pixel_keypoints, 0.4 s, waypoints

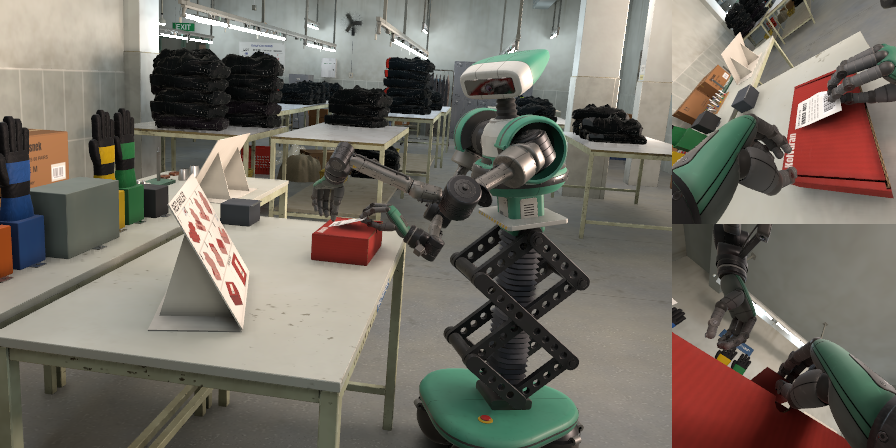R 86 -13 2048, -97 7 25, -12 -98 -18, 0, tips 15 46 122, 21 57 124, 4 57 124, -12 54 121, -27 57 110. L -12 -27 1943, -7 95 31, 25 32 -91, 20, tips 15 -29 124, 21 -64 125, 4 -64 125, -13 -65 122, -28 -67 110. Base. Camera 1305, 5 -98 -21

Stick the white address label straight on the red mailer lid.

R566487500528497500527487500t500505498i500494498m500497499r501499499l500500500 L499424508498488505494480510t500500500i500500500m500500500r500500500l500500500 B500500500
